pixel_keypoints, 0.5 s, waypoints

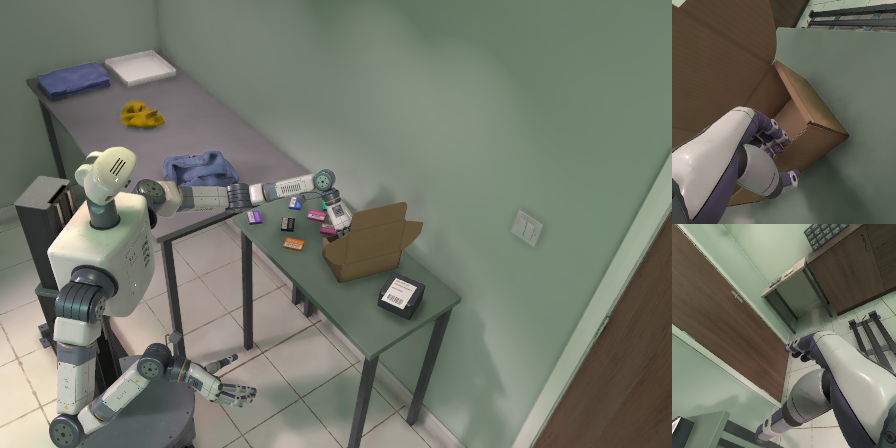R -241 388 1504, 81 -4 59, 49 60 -63, 96, tips 15 -12 123, 21 106 124, 4 106 125, -13 107 122, -28 104 102. L 20 51 2090, 16 68 71, -41 -61 68, 25, tips 15 -26 124, 21 -66 125, 4 -66 125, -12 -67 122, -28 -70 110. Base. Camera 2242, 9 -76 -64

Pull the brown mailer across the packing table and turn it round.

L499485500503516498506524502t500494500i500511500m500510500r500510500l500511500
